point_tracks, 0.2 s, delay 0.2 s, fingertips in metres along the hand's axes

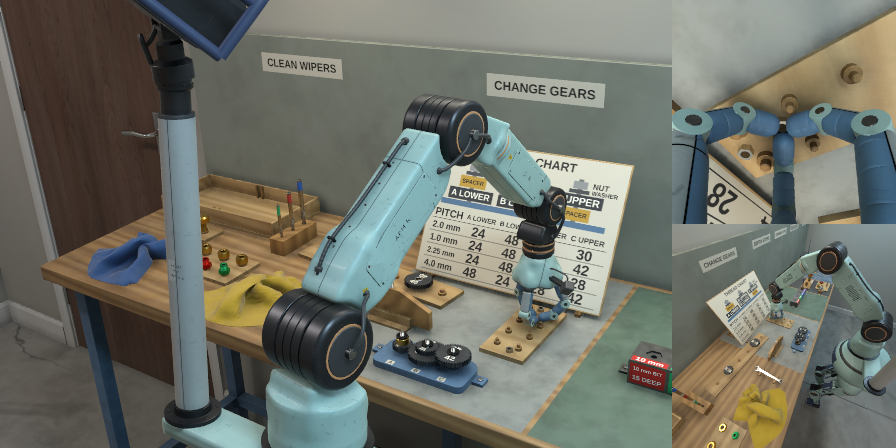R 394 191 1605, 6 91 40, -99 1 13, 8, tips 0 -13 132, 9 5 132, -10 5 132. Base. Camera 863, -7 -91 -40
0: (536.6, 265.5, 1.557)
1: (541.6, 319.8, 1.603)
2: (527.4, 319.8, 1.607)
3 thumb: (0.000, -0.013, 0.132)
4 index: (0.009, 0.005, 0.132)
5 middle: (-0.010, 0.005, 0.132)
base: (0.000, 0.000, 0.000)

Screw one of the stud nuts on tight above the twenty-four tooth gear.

0: (536.9, 256.2, 1.549)
1: (540.0, 311.0, 1.596)
2: (529.6, 311.1, 1.598)
3 thumb: (0.000, -0.009, 0.130)
4 index: (0.004, 0.002, 0.129)
5 middle: (-0.005, 0.003, 0.130)
